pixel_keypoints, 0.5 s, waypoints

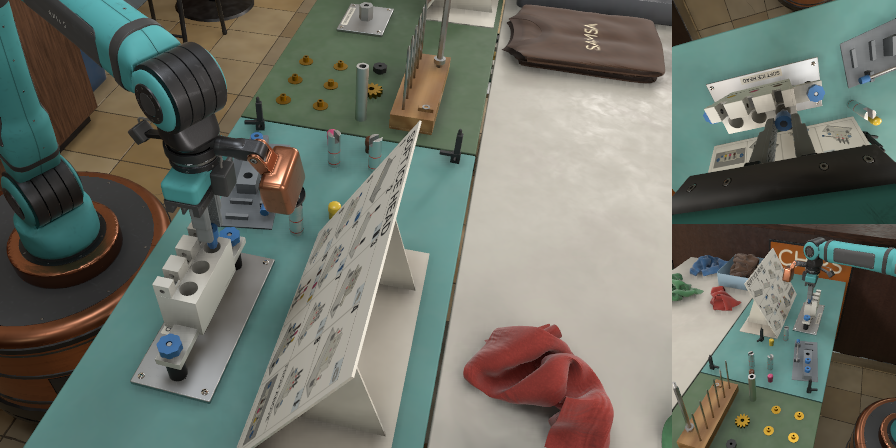R -176 3 867, 0 71 71, 26 -69 68, 21. Camera 1572, 0 -71 -70

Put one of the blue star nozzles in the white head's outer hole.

R362412513372518519377503502
